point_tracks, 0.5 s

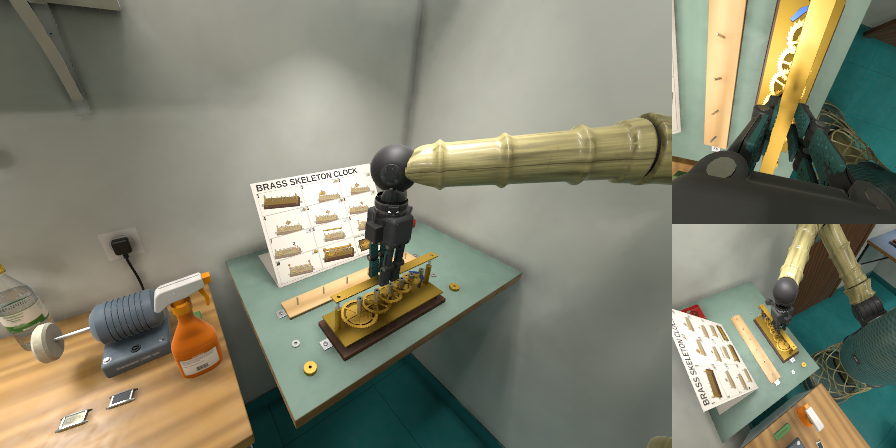R 107 105 582, 0 89 46, 54 39 -75, 22. Base. Camera 1351, 0 -89 -46
0: (388.0, 222.2, 0.527)
1: (376.9, 265.6, 0.597)
2: (389.7, 275.5, 0.566)
base: (0.000, 0.000, 0.000)

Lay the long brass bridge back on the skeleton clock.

0: (387.0, 225.0, 0.531)
1: (379.2, 270.0, 0.594)
2: (385.2, 274.8, 0.580)
